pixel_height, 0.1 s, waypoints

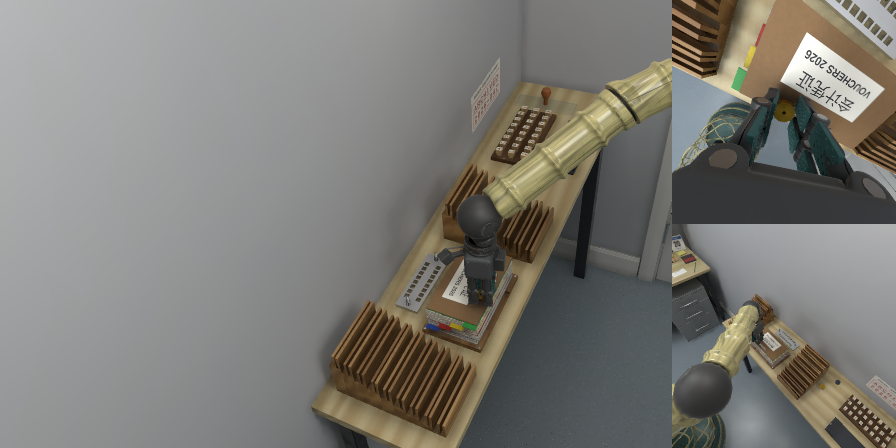R 118 1199 957, 0 100 0, 31 0 95, 24. Base. Camera 1317, -12 70 71, 99 17 0

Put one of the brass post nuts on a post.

R482292113500500500489 B500500500
